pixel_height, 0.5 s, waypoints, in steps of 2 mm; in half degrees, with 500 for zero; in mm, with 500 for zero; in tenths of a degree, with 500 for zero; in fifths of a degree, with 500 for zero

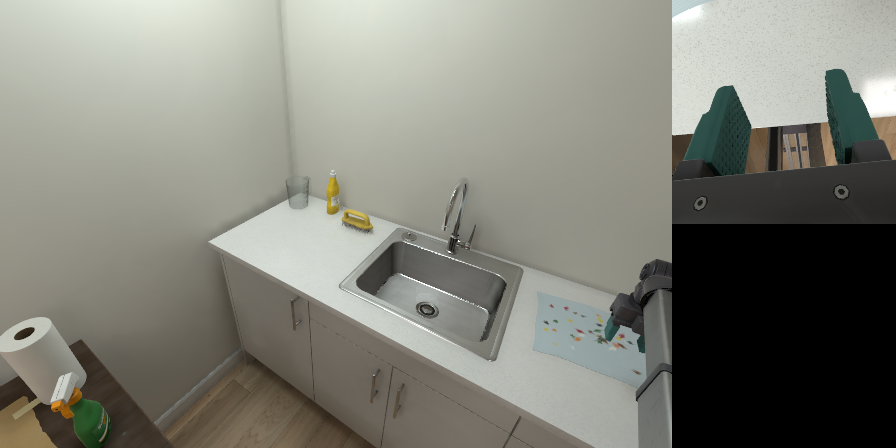R 689 617 501, 0 100 -1, 85 0 -53, 52. Base. Head 36 31. Camera 1692, 0 51 86, 100 0 0

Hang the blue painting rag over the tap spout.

R615322537501498500500 E500500
